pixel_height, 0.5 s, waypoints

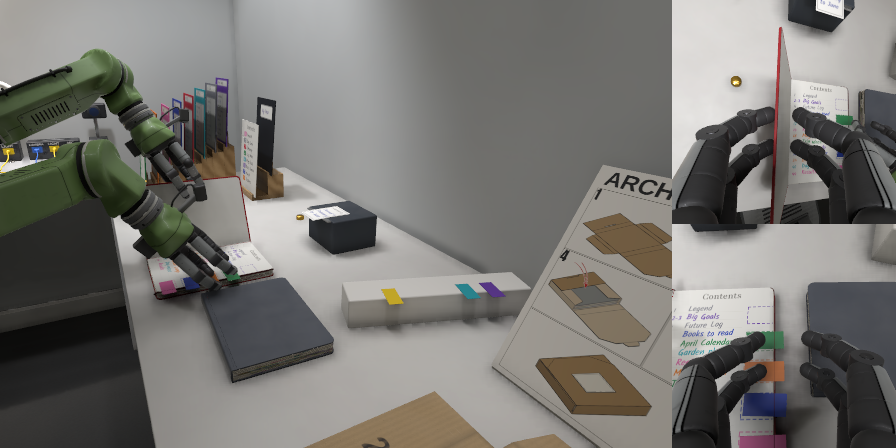R -196 337 664, 57 76 31, 47 1 -88, 34, tips 18 -25 147, 18 25 147, -18 24 147, -18 -27 146. L -295 241 844, 54 84 2, 47 -28 -84, 15, tips 18 15 147, 18 -15 146, -18 -15 146, -18 15 146. Base. Camera 379, 1 35 94, 100 -2 0

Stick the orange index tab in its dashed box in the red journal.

R219269044499500500501t500499500i500500500m500503500r500485504 L190186137500500500499t500500500i500501500m500500500r500500500 B500500500
